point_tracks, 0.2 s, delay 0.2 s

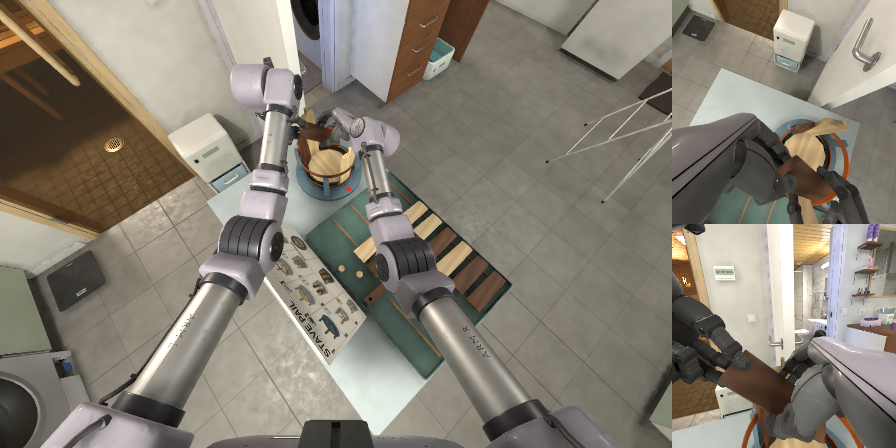R -43 -279 741, -68 18 71, -13 -98 12, 47, tips 15 15 124, 23 76 126, 5 76 125, -12 43 56, -28 40 51. L -98 -275 696, 72 -1 69, 68 -20 -71, 10, tips 14 -34 124, 21 -58 125, 5 -58 125, -12 -43 56, -28 -40 50. Base. Head 0 69. Camera 856, 0 -36 -93
0: (349.0, 113.0, 0.656)
1: (322.3, 142.8, 0.737)
2: (319.6, 122.6, 0.745)
3: (0.015, 0.015, 0.124)
4: (0.023, 0.076, 0.126)
5: (0.005, 0.076, 0.125)
6: (-0.012, 0.043, 0.056)
7: (-0.028, 0.040, 0.051)
10: (262.6, 115.9, 0.612)
11: (304.2, 125.6, 0.685)
12: (298.2, 130.5, 0.706)
13: (0.014, -0.034, 0.124)
14: (0.021, -0.058, 0.125)
15: (0.005, -0.058, 0.125)
16: (-0.012, -0.043, 0.056)
17: (-0.028, -0.040, 0.050)
base: (0.000, 0.000, 0.000)
head: (0.001, 1.200)

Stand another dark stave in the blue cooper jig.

0: (351.7, 110.9, 0.648)
1: (324.7, 143.3, 0.729)
2: (321.4, 118.9, 0.739)
3: (0.015, 0.007, 0.124)
4: (0.024, 0.085, 0.126)
5: (0.005, 0.084, 0.126)
6: (-0.012, 0.042, 0.060)
7: (-0.028, 0.039, 0.054)
10: (262.6, 115.6, 0.612)
11: (303.1, 126.2, 0.688)
12: (299.1, 129.5, 0.702)
13: (0.017, -0.047, 0.120)
14: (0.020, -0.051, 0.123)
15: (0.005, -0.051, 0.122)
17: (-0.027, -0.040, 0.051)
